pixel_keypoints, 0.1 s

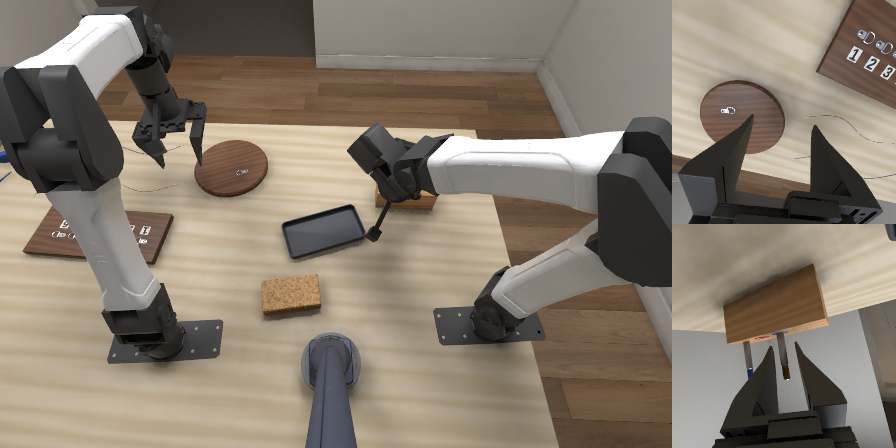R 145 -88 702, 32 -35 88, -92 -33 20, 28. L -326 -131 691, 0 57 82, -99 9 -6, 75. Camera 631, 0 -53 -85

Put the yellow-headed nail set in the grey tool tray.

R557459501
